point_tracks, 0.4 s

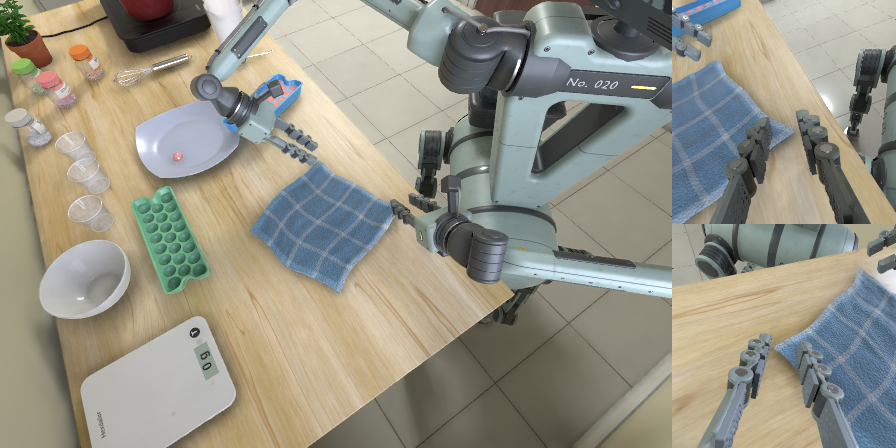R -64 -167 773, 73 36 58, -2 86 -51, 31. L 145 -41 694, -28 -35 89, 93 -32 16, 30. Camera 1378, -2 -51 -86
0: (262.2, 122.2, 0.703)
1: (307.8, 141.7, 0.785)
2: (306.5, 158.3, 0.760)
10: (437.3, 223.6, 0.587)
11: (416.3, 199.2, 0.699)
12: (394.4, 206.6, 0.690)

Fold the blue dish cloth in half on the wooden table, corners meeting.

0: (271.9, 132.8, 0.726)
1: (315.3, 150.8, 0.808)
2: (314.2, 167.2, 0.783)
10: (431.4, 226.1, 0.617)
11: (412.1, 202.4, 0.729)
12: (391.1, 209.6, 0.721)
